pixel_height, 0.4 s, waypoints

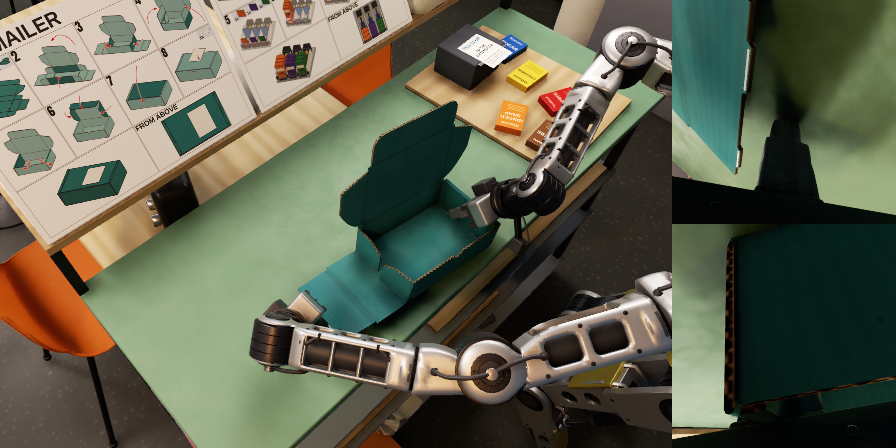R 240 901 683, -46 79 41, -77 -12 -63, 9. L -60 907 456, 13 81 57, -67 50 -55, 0. Base. Camera 925, 0 81 59, 100 0 0

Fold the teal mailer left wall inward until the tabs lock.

R456214012508499490491 L307307033494505495500 B500500500
